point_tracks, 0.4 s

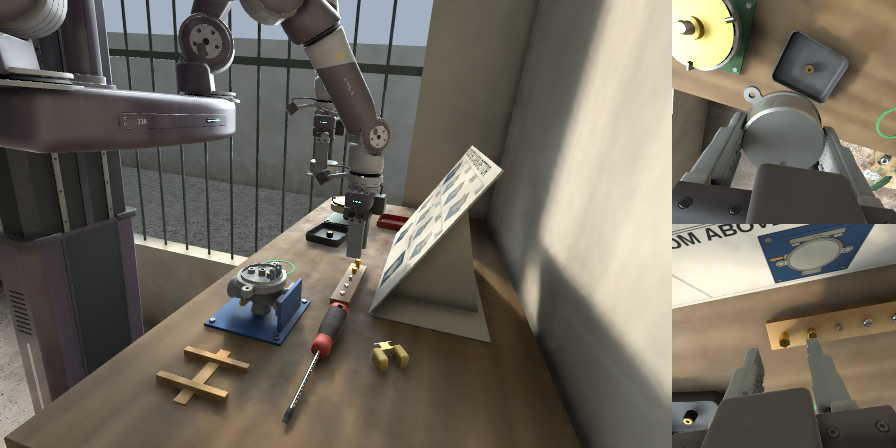R 43 47 707, -8 94 32, -28 29 -92, 44. L -31 -149 882, -8 94 32, -13 31 -94, 70. Base. Camera 325, 9 -94 -32
0: (362.2, 188.8, 0.668)
1: (359.3, 240.7, 0.736)
2: (352.4, 251.7, 0.678)
10: (326.3, 115.4, 0.844)
11: (319.7, 167.2, 0.840)
12: (325.6, 161.9, 0.925)
base: (0.000, 0.000, 0.000)

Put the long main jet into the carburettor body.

0: (364.4, 196.4, 0.670)
1: (360.4, 249.0, 0.730)
2: (355.5, 257.4, 0.688)
10: (326.3, 115.3, 0.844)
11: (320.1, 166.8, 0.845)
12: (325.3, 162.2, 0.920)
